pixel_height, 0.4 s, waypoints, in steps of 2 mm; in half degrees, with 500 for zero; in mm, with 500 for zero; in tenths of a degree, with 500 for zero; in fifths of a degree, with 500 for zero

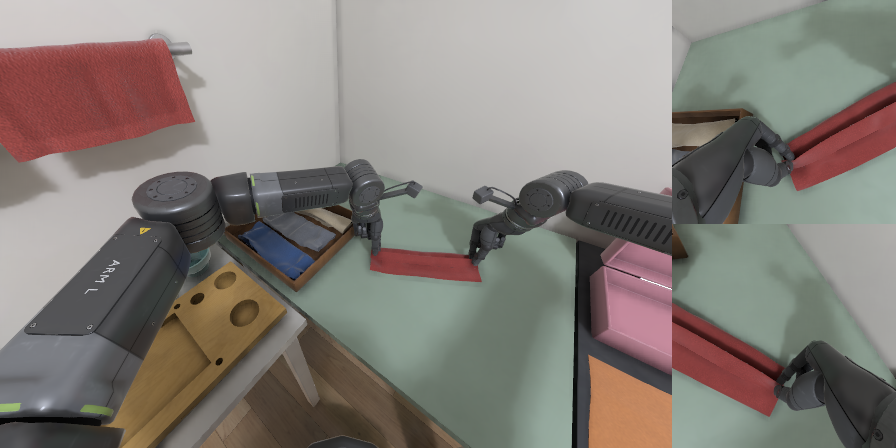R 331 450 363, -20 92 -33, 13 36 92, 0, tips 15 39 124, 16 54 126, 6 44 66, -10 41 58, -21 40 52. L 89 449 402, 9 92 -39, -13 -38 -92, 0, tips 14 -40 124, 22 -52 126, 7 -44 66, -10 -41 58, -22 -42 53. Base. Head 12 32. Camera 1261, -2 66 75, 100 4 0

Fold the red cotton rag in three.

R474256407500500500518t500485500i499517499m500500508r500499507l500499505 L375247407500500500519t501517501i493481499m499500508r500501508l501502506 B500500500
